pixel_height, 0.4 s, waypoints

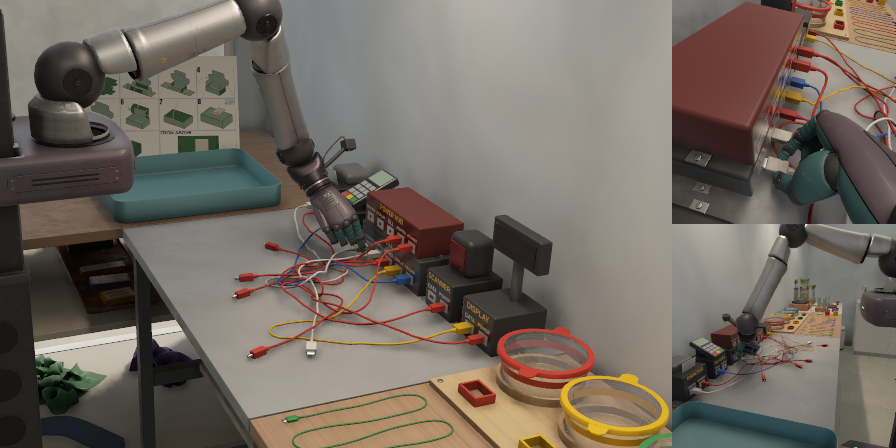R 75 766 1883, 41 89 20, 35 5 -94, 3, tips 12 35 123, 15 61 125, 7 45 62, -10 43 56, -22 41 51. Base. Camera 799, 1 36 93, 100 -4 0

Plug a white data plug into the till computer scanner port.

R361241034499505503497t511532485i507466482m500500501r499499500l500499500 B500500500
